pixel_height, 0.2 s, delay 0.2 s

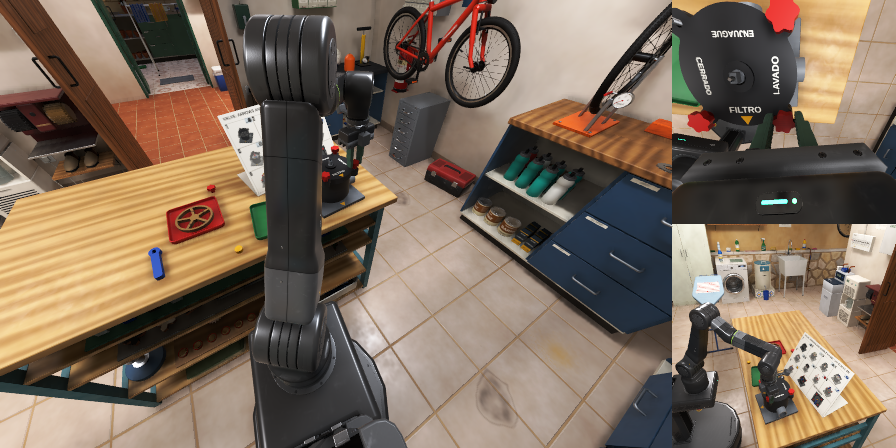R 63 425 669, -1 100 0, 78 0 63, 30. Base. Camera 586, 0 74 67, 100 0 0

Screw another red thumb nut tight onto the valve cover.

R354161160500535499512 B500500500
